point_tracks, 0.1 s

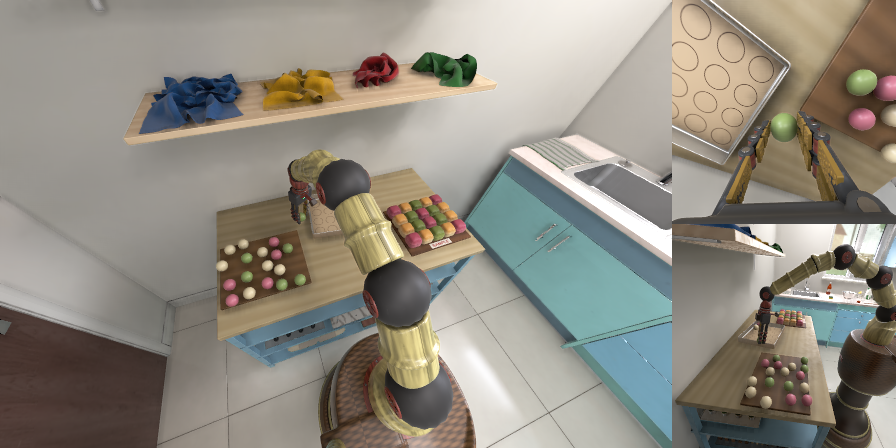R -165 -40 1057, -10 57 81, -65 58 -49, 43. Base. Camera 1742, 0 -63 -77
0: (299.4, 197.7, 0.959)
1: (304.8, 211.0, 1.072)
2: (295.2, 218.4, 1.041)
base: (0.000, 0.000, 0.000)

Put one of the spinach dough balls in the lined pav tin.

0: (308.9, 191.6, 0.984)
1: (313.2, 205.0, 1.097)
2: (304.1, 212.2, 1.067)
